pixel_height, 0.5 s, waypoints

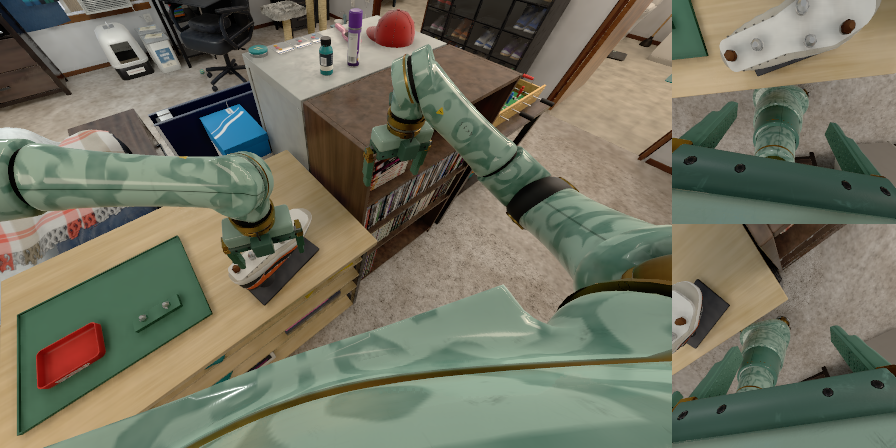R 128 400 409, 0 100 0, 95 0 31, 110. L -133 447 226, -1 100 0, 95 1 31, 110. Base. Camera 713, 0 83 56, 100 0 0

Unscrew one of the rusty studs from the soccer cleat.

R390173314 L262254257499603499426
